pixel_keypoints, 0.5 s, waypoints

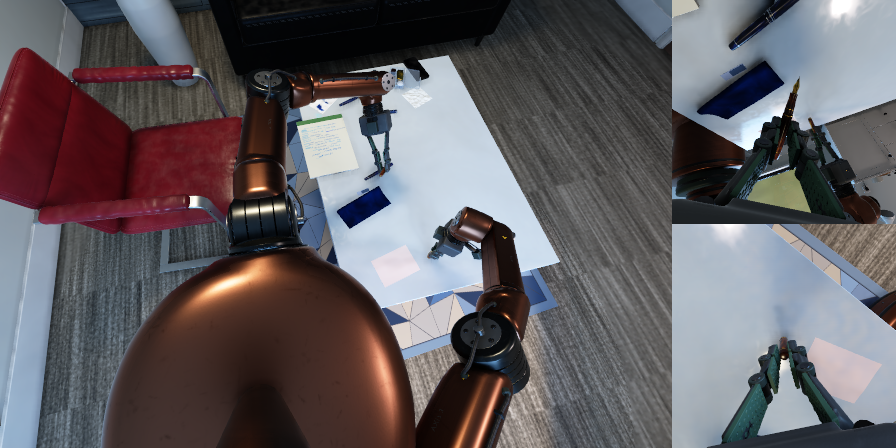R 345 97 985, -2 37 93, -44 83 -34, 14. L 169 -205 1007, 25 86 44, 89 -3 -45, 13. Camera 1448, 1 -37 -93

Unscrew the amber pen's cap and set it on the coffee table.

R610525506598537503596545508 L540362500549411508544413493
